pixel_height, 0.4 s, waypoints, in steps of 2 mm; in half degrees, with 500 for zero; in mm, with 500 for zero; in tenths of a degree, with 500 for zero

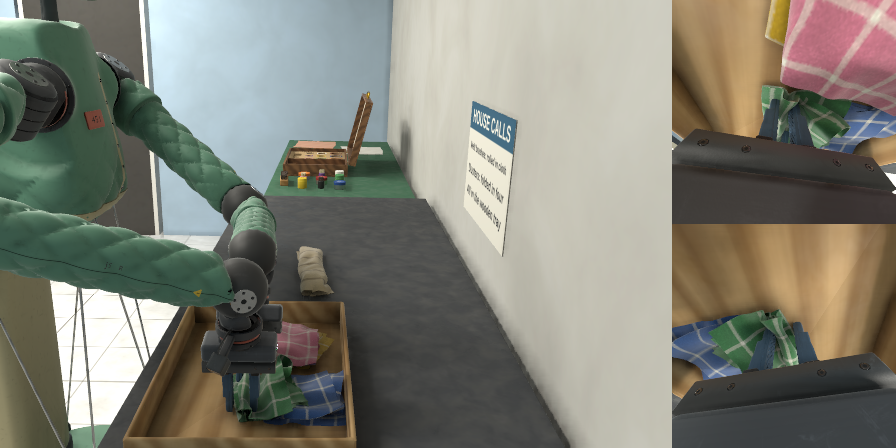R -139 557 838, -1 99 11, -100 -1 -2, 27. L -141 556 920, -1 93 -38, 100 2 2, 15. Base. Camera 1431, 1 29 96, 100 -2 0

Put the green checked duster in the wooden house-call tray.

R236402436500500500515 L242375436500500500524 B500500500
